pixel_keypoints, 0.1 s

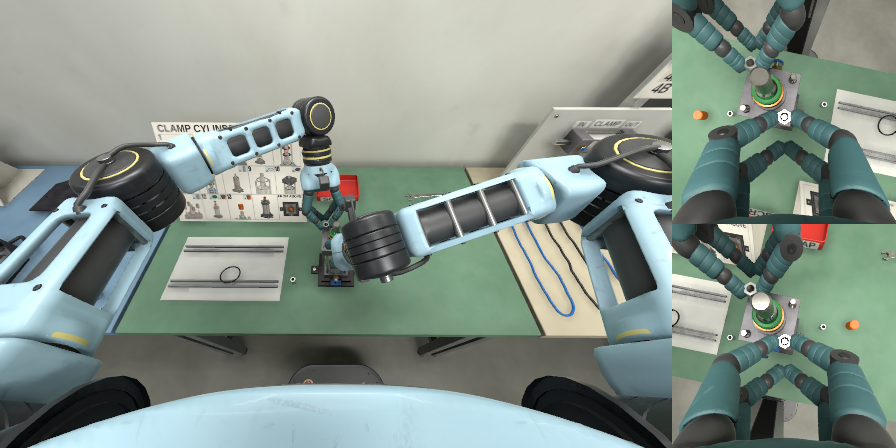R 26 59 489, -9 16 98, 98 -16 11, 8, tips 19 -11 130, 19 13 131, -19 6 128, -19 -6 128. L -26 -10 540, 9 88 46, -98 16 -12, 7, tips 19 12 130, 19 -12 130, -19 -5 127, -19 6 128. Base. Head 0 54. Camera 622, 0 -58 -81

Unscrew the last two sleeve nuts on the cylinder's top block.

R525534500507541500517538499t500511495i500480491m500489494r500511494 L480417498483494499492491499t500484493i500521489m500515491r500485491 B500500500
